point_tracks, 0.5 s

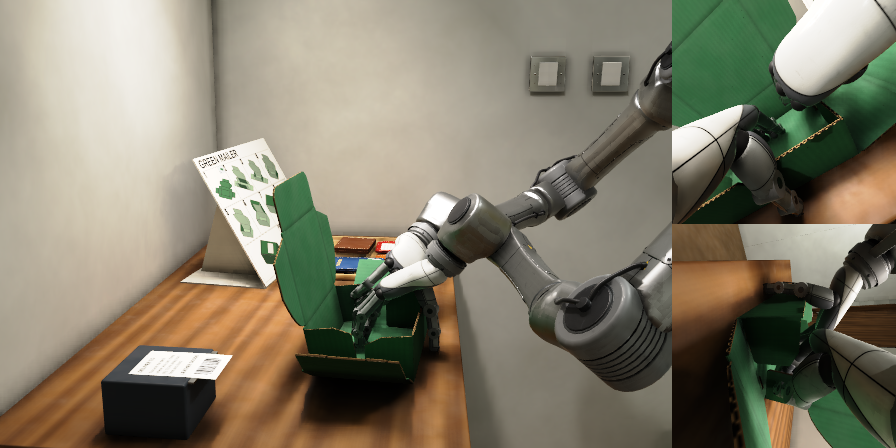R 52 143 1294, -75 65 16, -11 12 -99, 0, tips 17 42 133, 23 55 136, 6 56 135, -11 56 131. L 103 188 1203, -3 97 22, 98 7 -16, 101, tips 9 6 133, 25 -110 136, 6 -113 135, -11 -114 131. Base. Camera 463, -1 -98 -22
0: (416.9, 260.5, 1.275)
1: (365.2, 302.7, 1.304)
2: (364.4, 305.4, 1.284)
3: (0.017, 0.042, 0.133)
4: (0.023, 0.055, 0.136)
5: (0.006, 0.056, 0.135)
6: (-0.011, 0.056, 0.131)
10: (402.4, 267.4, 1.176)
11: (435.6, 341.6, 1.193)
12: (361.5, 334.4, 1.212)
13: (0.009, 0.006, 0.133)
14: (0.025, -0.110, 0.136)
15: (0.006, -0.113, 0.135)
16: (-0.011, -0.114, 0.131)
base: (0.000, 0.000, 0.000)

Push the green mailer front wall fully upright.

0: (421.7, 270.8, 1.276)
1: (370.3, 312.6, 1.308)
2: (369.3, 315.3, 1.288)
3: (0.013, 0.068, 0.122)
4: (0.022, 0.043, 0.131)
5: (0.006, 0.051, 0.133)
6: (-0.011, 0.049, 0.128)
10: (399.3, 272.4, 1.177)
11: (435.8, 345.3, 1.193)
12: (360.8, 340.7, 1.213)
13: (0.009, 0.006, 0.134)
14: (0.025, -0.112, 0.135)
15: (0.005, -0.116, 0.136)
16: (-0.011, -0.113, 0.131)
